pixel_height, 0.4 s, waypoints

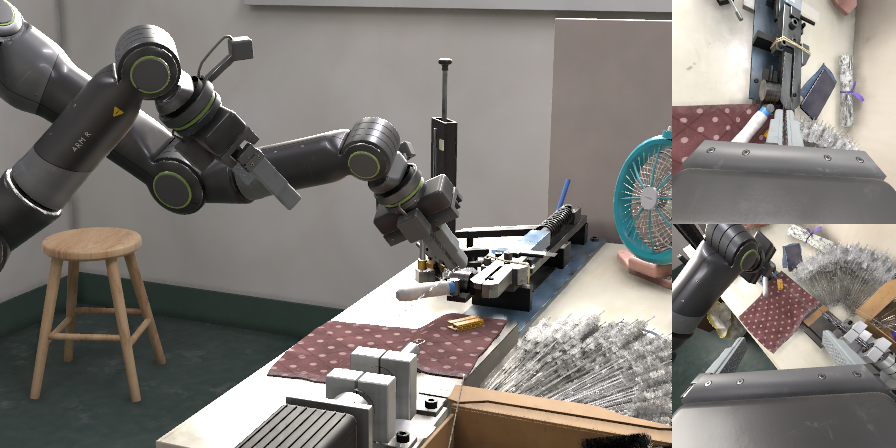R -85 276 1295, 58 73 36, 47 6 -88, 110. L 163 428 1495, 57 79 21, 79 -47 -39, 4. Camera 549, 0 24 97, 100 1 0

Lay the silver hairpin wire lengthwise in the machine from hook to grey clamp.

R265184273500500500500 L477271108500500500496
